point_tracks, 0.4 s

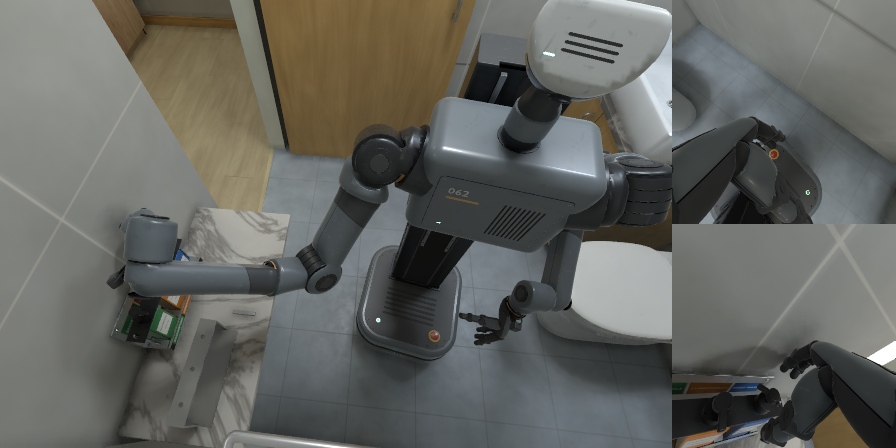R -403 47 745, -7 41 91, -74 -63 23, 74, tips 17 2 124, 28 92 125, 6 93 125, -13 40 67. L 405 311 1006, -75 22 62, -55 -72 -42, 96, tips 17 13 122, 29 -106 123, 6 -107 125, -18 -107 121. Base. Camera 1700, -2 -48 -87
0: (126.2, 221.6, 0.636)
1: (166.3, 258.3, 0.734)
2: (140.2, 230.7, 0.756)
3: (0.017, 0.002, 0.124)
4: (0.028, 0.092, 0.125)
5: (0.006, 0.093, 0.125)
6: (-0.013, 0.040, 0.067)
10: (513.9, 325.8, 0.932)
11: (462.8, 315.2, 0.982)
12: (477.8, 338.1, 1.030)
13: (0.017, 0.013, 0.122)
14: (0.029, -0.106, 0.123)
15: (0.006, -0.107, 0.125)
16: (-0.018, -0.107, 0.121)
base: (0.000, 0.000, 0.000)

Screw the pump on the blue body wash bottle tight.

0: (124.6, 222.7, 0.640)
1: (160.8, 255.1, 0.741)
2: (142.3, 234.8, 0.757)
3: (0.017, 0.013, 0.124)
4: (0.026, 0.079, 0.125)
5: (0.006, 0.080, 0.125)
10: (514.0, 325.7, 0.932)
11: (462.8, 315.2, 0.982)
12: (477.8, 338.1, 1.030)
